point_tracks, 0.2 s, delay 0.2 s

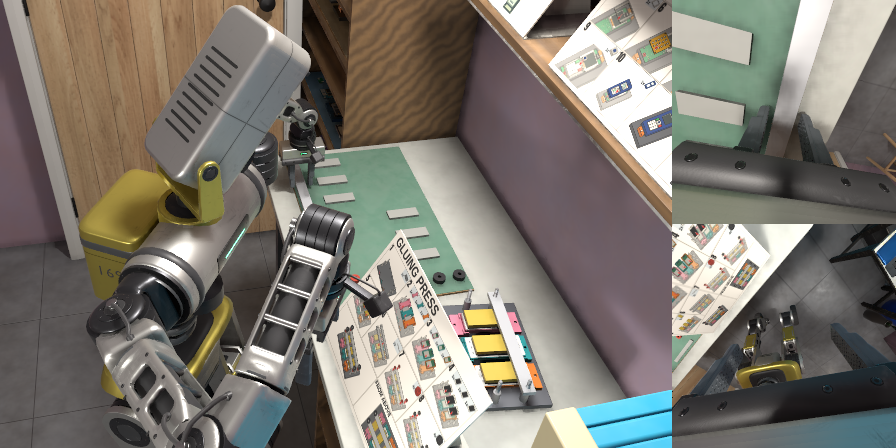R -25 167 1008, -5 75 66, -31 62 -72, 110. L -92 -114 1904, -5 75 66, -97 12 -22, 37. Base. Camera 1211, 5 -75 -66
0: (320.5, 282.8, 0.929)
1: (331.7, 309.6, 1.055)
2: (301.2, 378.0, 0.961)
10: (301.0, 142.7, 1.825)
11: (289.4, 181.2, 1.898)
12: (310.7, 178.8, 1.910)
base: (0.000, 0.000, 0.000)

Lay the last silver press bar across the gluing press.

10: (300.9, 143.8, 1.826)
11: (289.2, 182.2, 1.899)
12: (310.6, 179.7, 1.912)
